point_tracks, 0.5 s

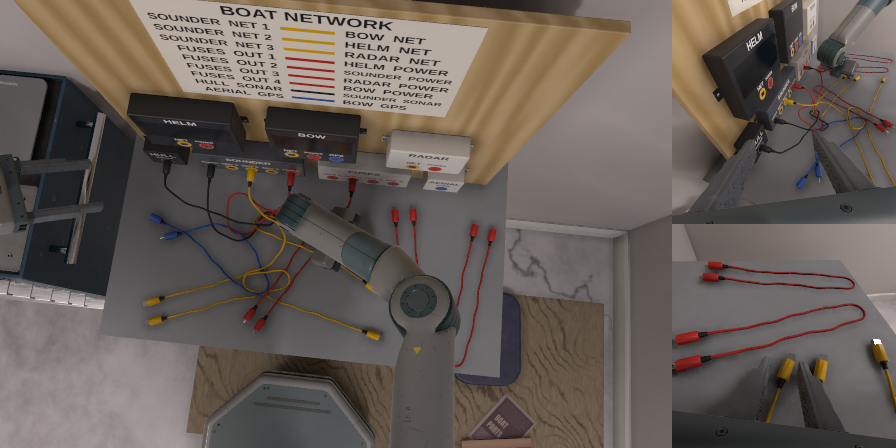R 92 91 1260, 65 42 63, -40 90 -19, 36. L -463 -72 1042, 76 -15 64, 35 92 -20, 77. Base. Camera 1271, 0 -21 -98
0: (341.6, 241.8, 1.184)
1: (380.1, 251.9, 1.266)
2: (370.6, 274.3, 1.255)
10: (16.8, 192.1, 0.965)
11: (95.2, 208.4, 1.032)
12: (81.8, 161.7, 1.051)
base: (0.000, 0.000, 0.000)

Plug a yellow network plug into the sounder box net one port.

0: (341.6, 242.3, 1.186)
1: (377.2, 259.1, 1.265)
2: (373.8, 267.1, 1.261)
10: (16.9, 192.2, 0.965)
11: (95.3, 208.4, 1.032)
12: (81.8, 161.8, 1.051)
